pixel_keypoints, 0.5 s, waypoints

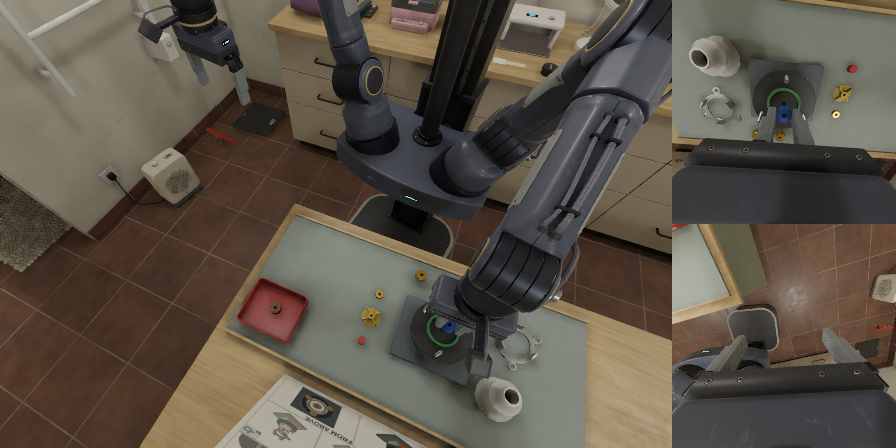R -234 -283 636, 2 53 85, -82 -47 32, 110. L 196 171 524, 2 53 85, -92 -33 23, 22. Base. Camera 662, -2 -53 -84

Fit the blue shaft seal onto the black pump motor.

R365203500410312500366281500 L631624560598648548618661550 B500500500
